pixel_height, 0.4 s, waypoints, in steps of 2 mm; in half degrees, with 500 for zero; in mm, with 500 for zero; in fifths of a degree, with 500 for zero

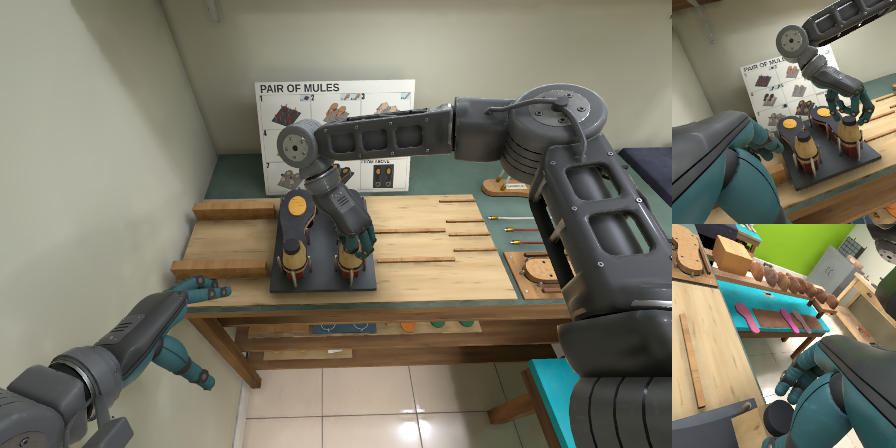R 32 505 372, 3 100 -2, 69 -3 -73, 42, tips 15 18 124, 24 75 125, 6 75 125, -10 41 66. L -165 415 152, 37 91 18, 2 18 -98, 96, tips 15 12 123, 21 -106 124, 4 -106 125, -13 -107 122. Head -46 50. Camera 1522, 0 77 64, 100 0 0

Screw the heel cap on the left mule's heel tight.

R351241508500500500470t500511500i500488500m500488500r500500500 L213333553 E501500
